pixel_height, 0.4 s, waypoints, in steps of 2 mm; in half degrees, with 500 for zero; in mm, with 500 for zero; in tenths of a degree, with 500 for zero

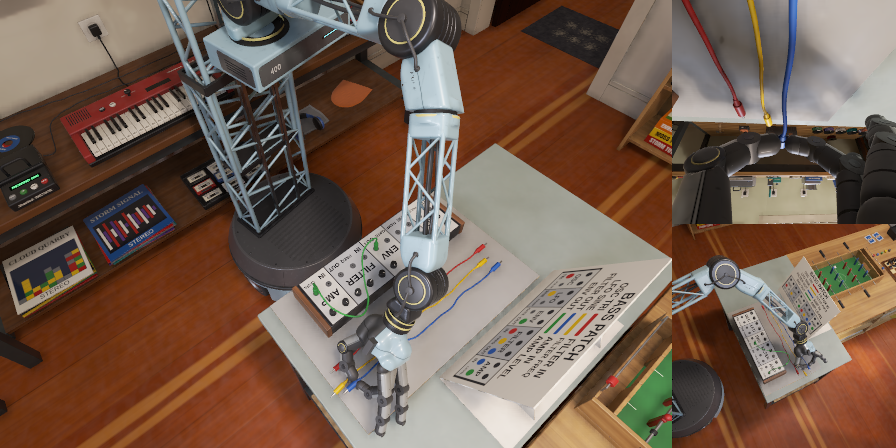R -11 928 232, -47 77 -44, 66 -4 -75, 4, tips 0 -16 158, 30 110 169, 0 11 161, -30 101 174. Base. Camera 1787, -5 82 57, 100 6 0

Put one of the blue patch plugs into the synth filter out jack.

R355382431500501500496t500509495i500491506m500486492r500494502 B500500500
